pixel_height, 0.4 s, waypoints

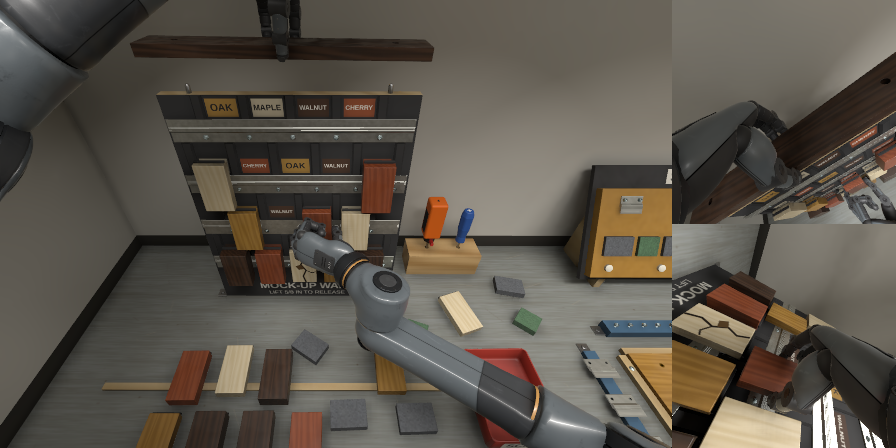R -37 423 484, -1 15 99, -99 -14 1, 32, tips 16 12 123, 26 78 125, 6 44 70, -13 40 62. L -74 98 525, 0 100 0, 0 0 -100, 52, tips 17 -11 123, 27 -80 125, 6 -80 125, -16 -80 121. Base. Head 0 40. Camera 676, 0 64 77, 100 0 0

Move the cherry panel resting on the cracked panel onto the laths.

R316223271500500500485t503521497i498480496m500500496r500501496 L284041580500500500485t502473495i501515498m499509498r497503500 B500500500
